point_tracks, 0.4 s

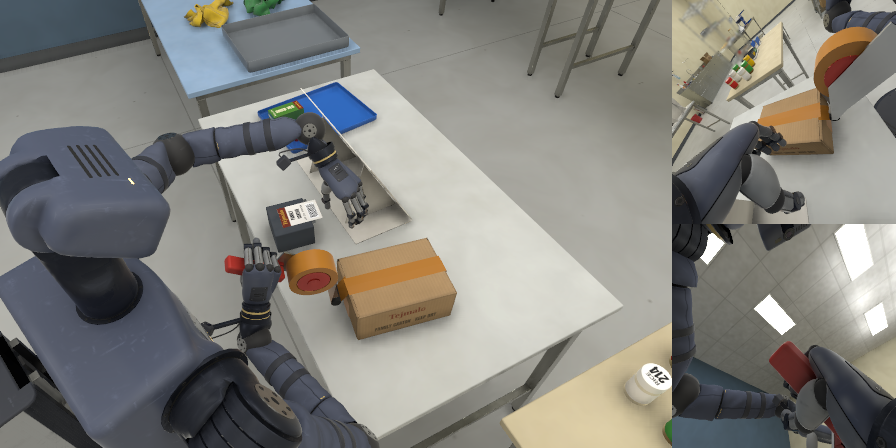R -181 28 967, -14 -92 38, 33 -40 -85, 0, tips -5 20 121, 20 35 75, 5 31 74, -8 22 71, -18 24 77. L 10 -26 1139, 3 67 75, -71 -51 48, 72, tips 15 -3 124, 21 -90 126, 4 -90 125, -13 -91 122, -27 -91 109. Base. Camera 1024, -3 -67 -75
0: (252.5, 292.0, 0.922)
1: (247.7, 238.1, 0.975)
2: (249.3, 234.5, 0.958)
3: (-0.005, 0.020, 0.121)
4: (0.020, 0.035, 0.075)
5: (0.005, 0.031, 0.074)
6: (-0.008, 0.022, 0.071)
7: (-0.018, 0.024, 0.077)
10: (338.0, 176.5, 1.049)
11: (326.1, 203.5, 1.161)
12: (352.8, 222.0, 1.117)
13: (0.015, -0.003, 0.124)
14: (0.021, -0.090, 0.126)
15: (0.004, -0.090, 0.125)
16: (-0.013, -0.091, 0.122)
17: (-0.027, -0.091, 0.109)
base: (0.000, 0.000, 0.000)

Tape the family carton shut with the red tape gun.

0: (251.1, 292.0, 0.920)
1: (246.0, 238.1, 0.974)
2: (247.5, 234.4, 0.957)
3: (-0.008, 0.024, 0.120)
4: (0.020, 0.035, 0.072)
5: (0.005, 0.031, 0.072)
6: (-0.008, 0.022, 0.068)
7: (-0.015, 0.024, 0.077)
10: (337.9, 176.5, 1.049)
11: (326.1, 203.6, 1.160)
12: (352.7, 222.0, 1.116)
16: (-0.013, -0.090, 0.122)
17: (-0.027, -0.093, 0.108)
